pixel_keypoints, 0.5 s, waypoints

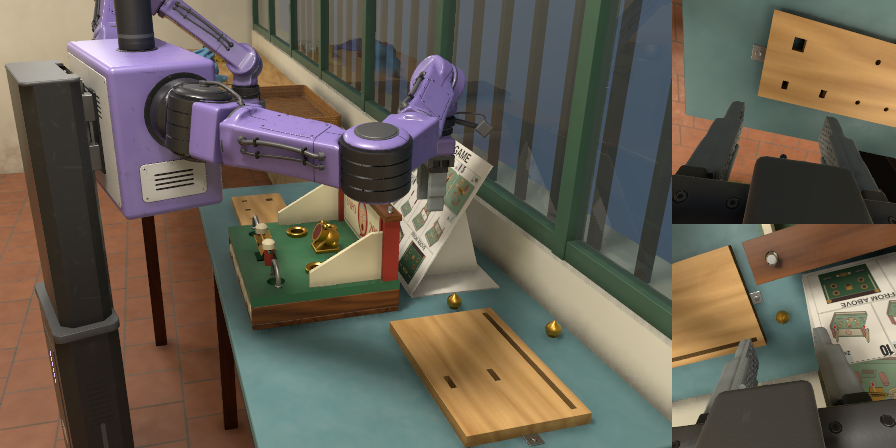R 170 -47 1232, -1 92 38, -18 -38 91, 52. L -225 -204 1744, 0 92 38, 32 36 -87, 69. Base. Camera 653, 0 -92 -38

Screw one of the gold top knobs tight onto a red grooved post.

R612373477620481481595461476 L410311500 B500500500
